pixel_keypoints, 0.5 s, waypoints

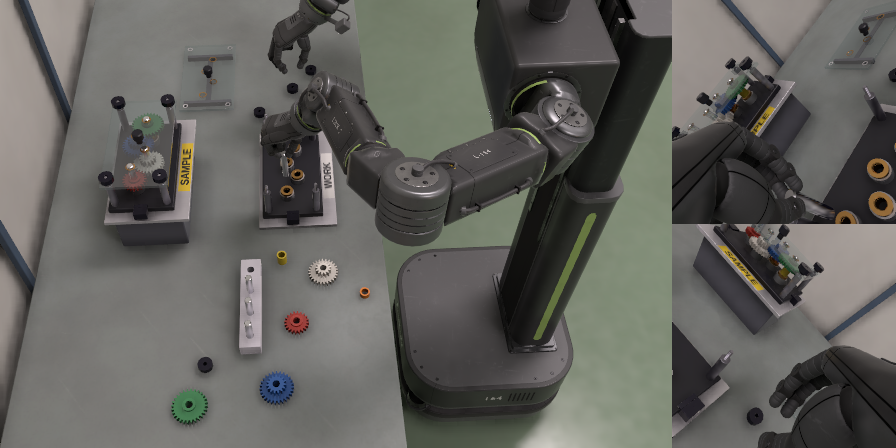R -89 -320 1513, 0 60 80, -97 18 -14, 20, tips 13 23 105, 20 55 105, 6 56 105, -8 34 55, -18 33 50. L -96 -132 1375, -1 60 80, 96 23 -17, 4, tips 13 -31 104, 20 -47 105, 6 -48 106, -8 -34 48, -18 -34 43. Base. Camera 1173, 0 -60 -80

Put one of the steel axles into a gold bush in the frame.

R452189500466260500444265500t500500500i500500501m500500500r500500500l500500500 L448336514453406514444403513t500489496i499504499m499508496r500500500l500500500 B500500500
